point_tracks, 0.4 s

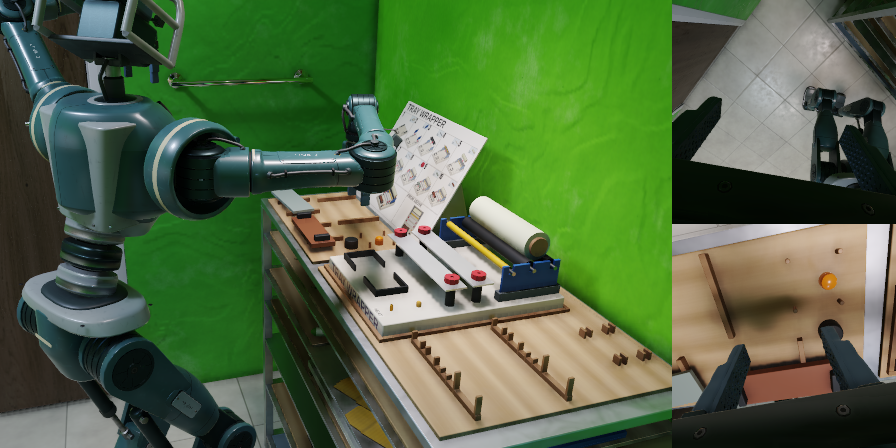R 53 -68 1587, -3 93 37, 37 35 -86, 67. L -516 -393 1777, -3 93 37, 75 27 -60, 110. Base. Camera 640, 3 -93 -37
0: (359.5, 145.0, 1.543)
1: (350.2, 188.7, 1.625)
2: (365.0, 200.3, 1.550)
10: (136.3, 27.4, 1.733)
11: (154.6, 77.7, 1.738)
12: (126.2, 71.2, 1.817)
base: (0.000, 0.000, 0.000)

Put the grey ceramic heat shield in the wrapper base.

0: (345.2, 142.1, 1.578)
1: (332.4, 185.8, 1.653)
2: (355.5, 195.3, 1.591)
10: (136.2, 27.3, 1.733)
11: (154.4, 77.6, 1.738)
12: (126.1, 71.2, 1.817)
